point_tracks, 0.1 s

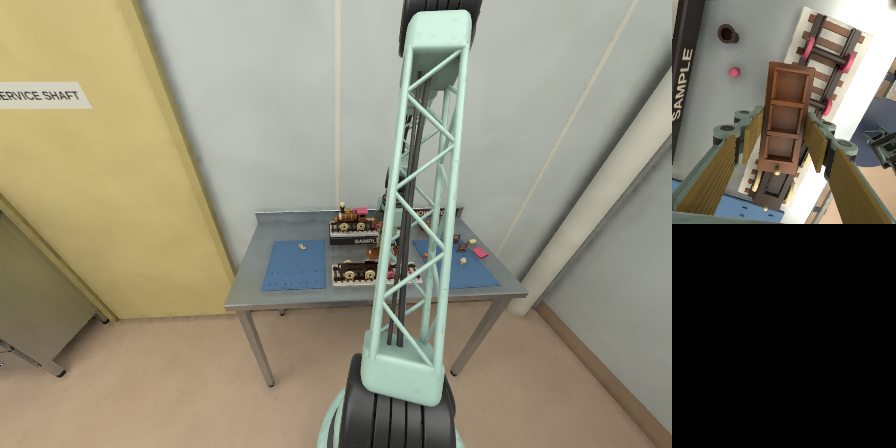R 214 114 1003, -4 82 57, 27 55 -79, 55. Base. Camera 1691, 0 -82 -57
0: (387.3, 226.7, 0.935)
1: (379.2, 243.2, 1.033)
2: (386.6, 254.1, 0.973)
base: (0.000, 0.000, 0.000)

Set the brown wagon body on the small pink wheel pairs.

0: (398.2, 230.8, 0.923)
1: (390.7, 247.5, 1.019)
2: (396.2, 258.2, 0.962)
